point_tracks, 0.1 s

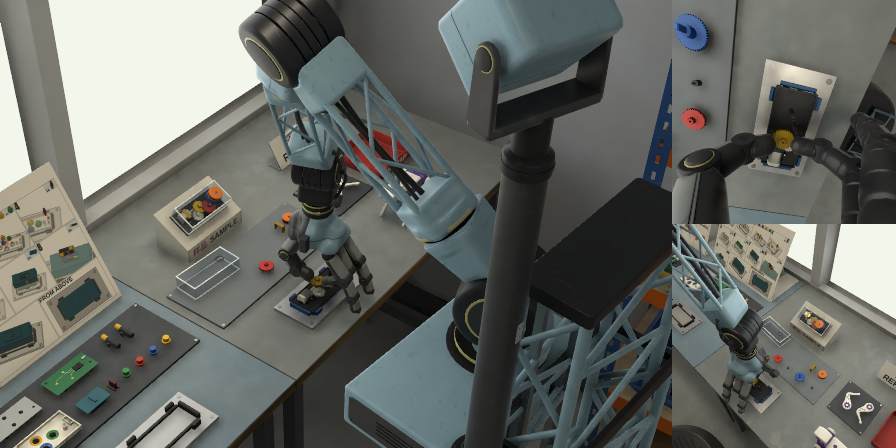R -35 112 2081, -1 79 62, 90 27 -34, 18, tips 0 -22 159, 30 95 176, 0 19 161, -30 95 176. Camera 2237, 1 -78 -63
0: (317.1, 232.4, 2.007)
1: (308.8, 277.1, 2.087)
2: (325.8, 282.6, 2.075)
3: (0.000, -0.022, 0.159)
4: (0.030, 0.095, 0.176)
5: (0.000, 0.019, 0.161)
6: (-0.030, 0.095, 0.176)

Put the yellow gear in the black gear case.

0: (317.1, 234.0, 2.009)
1: (312.1, 279.6, 2.087)
2: (322.4, 283.0, 2.079)
3: (0.000, -0.014, 0.154)
5: (0.000, 0.005, 0.154)
6: (-0.030, 0.094, 0.176)
